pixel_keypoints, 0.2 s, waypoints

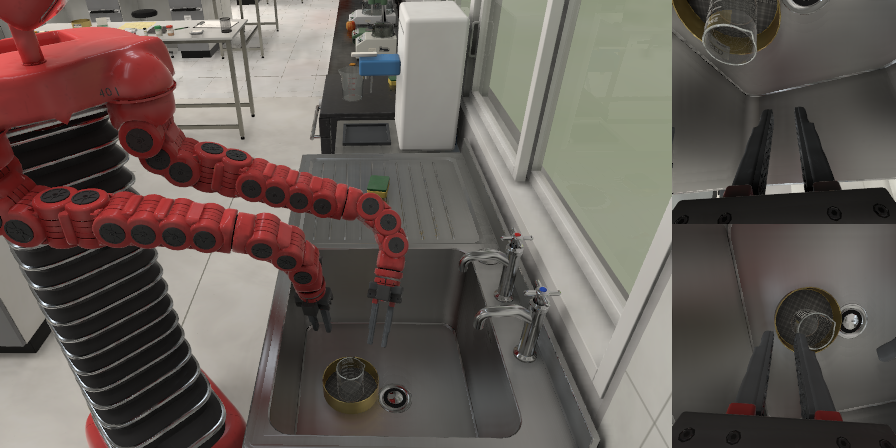R -34 255 1205, 15 72 68, 96 7 -28, 22. L 100 282 1172, -18 98 -10, 96 15 -25, 22. Camera 1732, -3 -82 -57

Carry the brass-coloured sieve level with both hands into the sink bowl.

done
